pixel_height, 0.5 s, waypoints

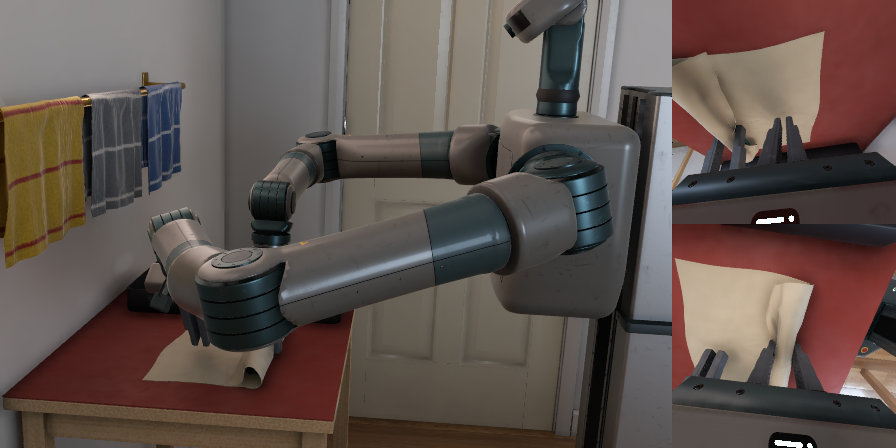R -107 523 1265, -2 99 -13, 99 0 -11, 31. L -221 507 1252, 5 85 52, -99 -1 11, 9. Base. Camera 539, 1 23 97, 100 -3 0

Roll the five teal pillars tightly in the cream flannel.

R266343018499500490497 L211325074489499513525 B500500500
